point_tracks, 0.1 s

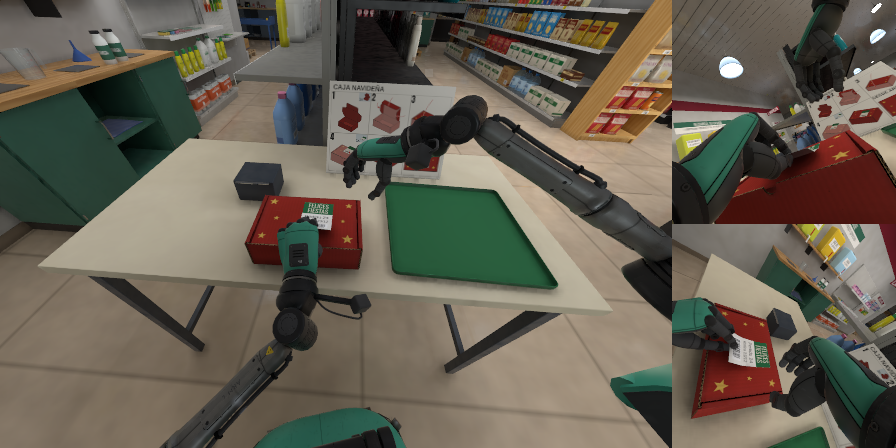R 56 -78 487, -18 61 77, -80 -54 24, 40, tips 15 20 124, 21 75 125, 4 74 125, -12 75 122, -28 77 109. L -49 8 501, 4 -27 96, 11 96 26, 0, tips 15 -41 124, 17 -51 125, 6 -45 63, -10 -43 56, -22 -42 51. Base. Camera 1266, 3 -70 -71
0: (378.6, 137.0, 0.394)
1: (372.2, 194.0, 0.479)
2: (349.4, 180.3, 0.494)
3: (0.015, 0.020, 0.124)
4: (0.021, 0.075, 0.125)
5: (0.004, 0.074, 0.125)
6: (-0.012, 0.075, 0.122)
7: (-0.028, 0.077, 0.109)
10: (303.7, 246.1, 0.385)
11: (313.8, 230.7, 0.503)
12: (312.6, 222.2, 0.498)
13: (0.015, -0.041, 0.124)
14: (0.017, -0.051, 0.125)
15: (0.006, -0.045, 0.063)
16: (-0.010, -0.043, 0.056)
17: (-0.022, -0.042, 0.051)
base: (0.000, 0.000, 0.000)

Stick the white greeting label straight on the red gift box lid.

0: (378.7, 136.9, 0.394)
1: (372.3, 194.0, 0.479)
2: (349.3, 180.2, 0.494)
6: (-0.013, 0.074, 0.122)
7: (-0.028, 0.078, 0.109)
10: (304.3, 246.9, 0.385)
11: (314.3, 231.4, 0.504)
12: (313.0, 222.9, 0.498)
13: (0.019, -0.052, 0.120)
14: (0.019, -0.040, 0.121)
17: (-0.021, -0.042, 0.051)
